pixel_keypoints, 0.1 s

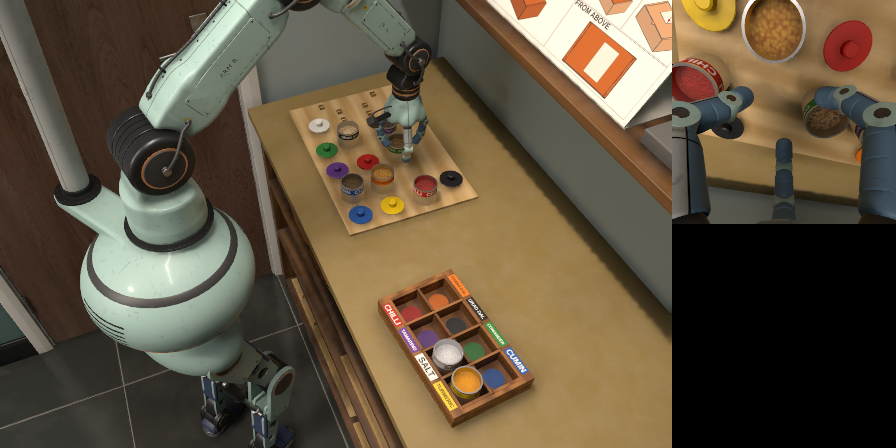R 155 -181 1476, 4 67 74, -10 -74 67, 61, tips 0 -39 146, 33 20 147, -33 19 146. Base. Camera 1090, -4 -66 -75

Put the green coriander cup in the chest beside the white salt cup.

R565304522566384521558347522t500500500i500500500m501499500 B500500500
